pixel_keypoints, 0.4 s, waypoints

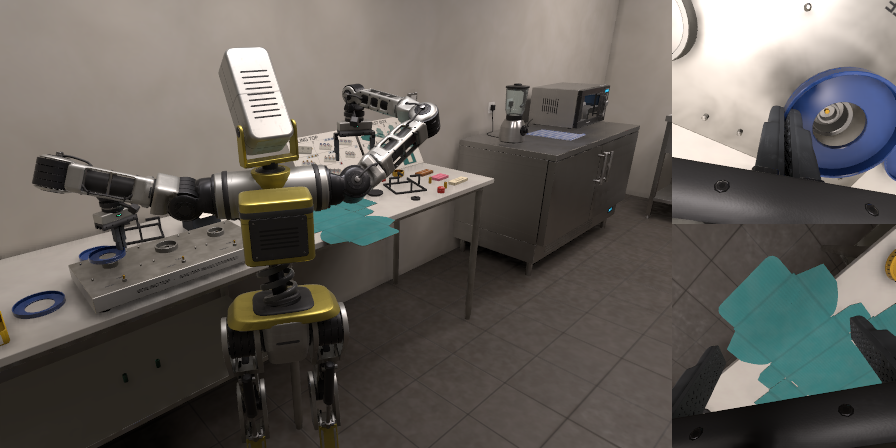R 64 -234 1596, 3 93 37, -98 10 -17, 110. L -680 68 1462, 3 93 37, -55 33 -77, 3. Base. Camera 702, -3 -93 -37

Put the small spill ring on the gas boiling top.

L280484507286537509289535504 B500500500
